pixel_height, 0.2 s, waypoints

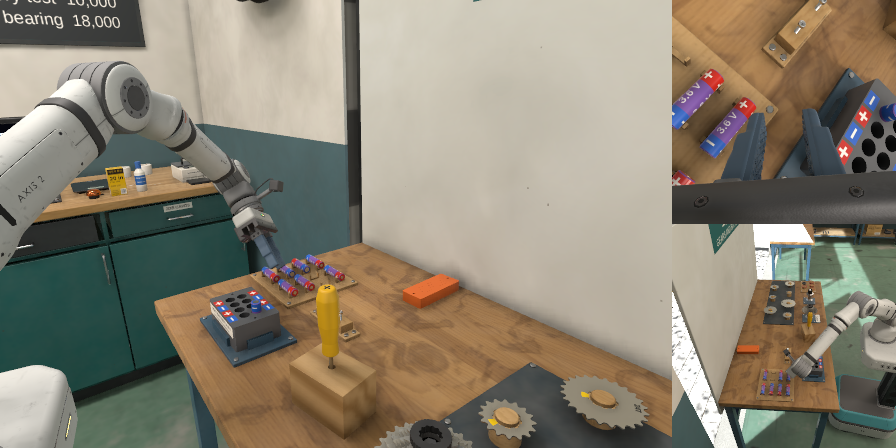R -141 352 828, 47 74 -48, -22 -43 -88, 28. Camera 446, -1 31 95, 100 3 0

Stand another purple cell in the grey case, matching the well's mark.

R279263082521546477500
